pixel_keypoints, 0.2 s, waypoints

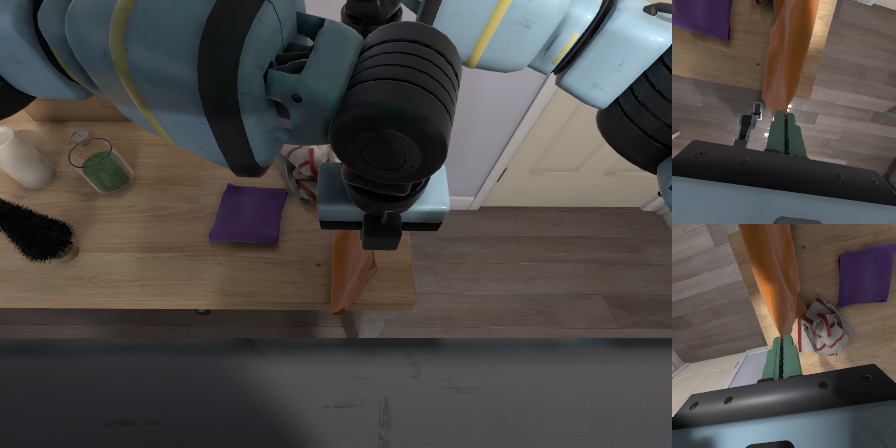R 45 -158 496, 4 54 84, -100 -1 5, 2. L 44 16 390, 3 42 91, 100 2 -4, 2. Base. Head 0 58. Camera 1337, 0 -53 -85

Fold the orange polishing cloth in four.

R542244538544355530532356530 L562459552558530537543530537
